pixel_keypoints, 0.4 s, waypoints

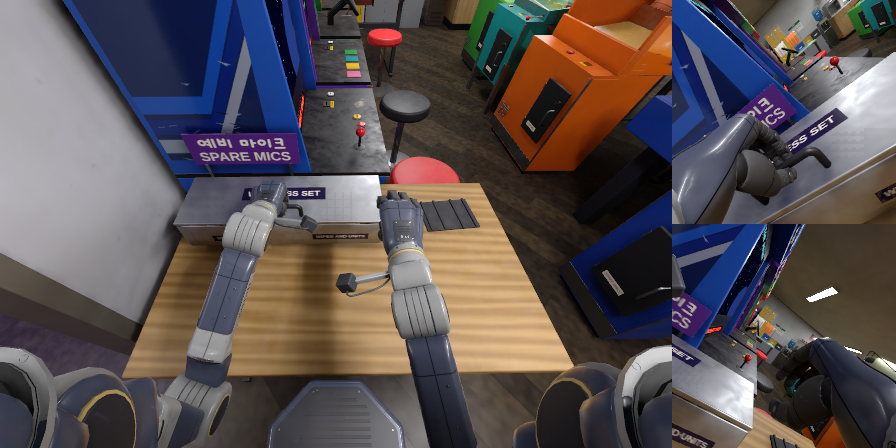R 100 -19 549, 0 -15 99, -1 -99 -15, 24, tips 15 27 125, 21 67 126, 4 66 125, -13 67 122, -28 69 109. L -137 -45 671, 0 22 97, 1 97 -22, 4, tips 15 -37 125, 21 -56 125, 4 -56 126, -13 -57 122, -28 -53 108. Base. Head 0 52. Camera 644, 0 -61 -79

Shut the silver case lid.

R559497500t500500500i500500500r501500500 L436450502447482500447465503t500503500i500496500m500496501r500496500l500498500 B500500500
